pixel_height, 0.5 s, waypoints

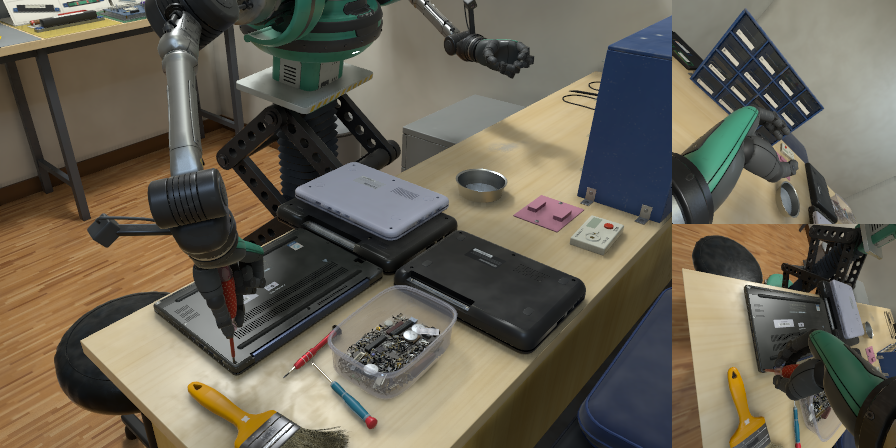R -146 496 594, 12 97 -19, -2 20 98, 10, tips 15 32 124, 24 58 125, 6 56 124, -10 44 56, -22 42 51. L 365 377 1314, -19 2 -98, -98 3 20, 42, tips 15 -18 124, 23 -75 126, 6 -75 125, -10 -40 66, -21 -39 60. Base. Camera 584, -1 51 86, 100 2 0

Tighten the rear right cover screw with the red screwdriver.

R229321086501510501491t501517495i498491497m500495498r500500500l500500500 L506059207500500500501t500500500i500500500m500500500r500500500l500500500 B500500500
